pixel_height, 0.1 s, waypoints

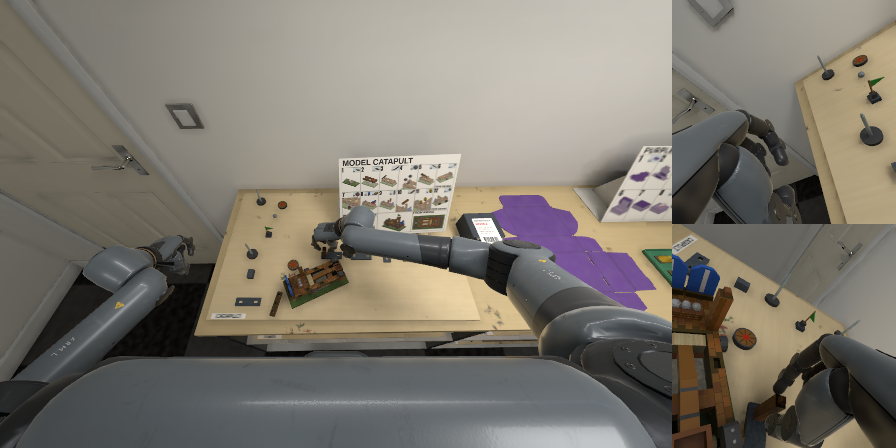R -40 706 377, -2 100 0, -94 -2 35, 11, tips 17 27 124, 25 66 125, 6 44 75, -13 40 67. L -421 590 272, 0 100 0, 27 0 -96, 10, tips 17 -28 108, 26 -65 109, 6 -44 75, -13 -40 66. Base. Head 0 56. Camera 774, 0 83 56, 100 0 0

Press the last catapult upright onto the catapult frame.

R324247065499500500501t500500500i500500500m500500499r500500499 L188260183500500500501t500501500i500501500m500500499r500500500 B500500500 E502498
